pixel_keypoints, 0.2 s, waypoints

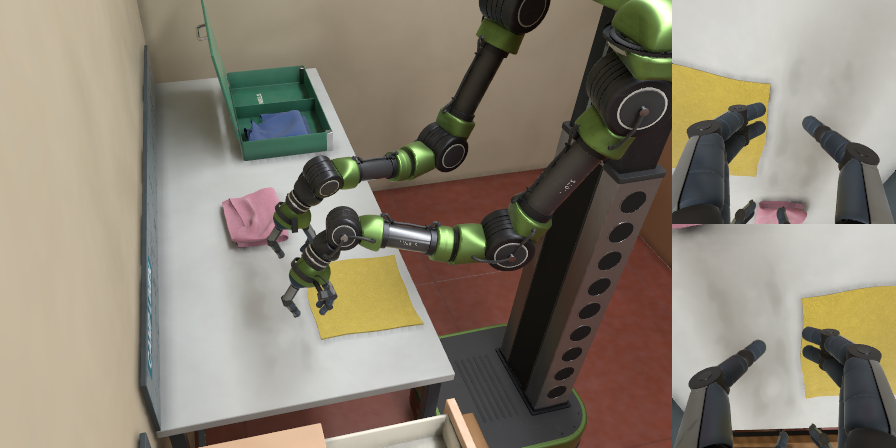R -109 69 1547, -4 77 64, 98 -10 17, 40, tips 0 -29 146, 12 28 146, -12 28 146. L -61 192 1403, -4 77 64, -95 18 -27, 40, tips 0 29 146, 12 -28 147, -12 -28 147. Base. Camera 1953, 1 -76 -65

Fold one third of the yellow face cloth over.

R464489511452546511479541511t500500500i500500500m500500500 L480573511469632512494623510t500499500i500500500m500500500 B500500500
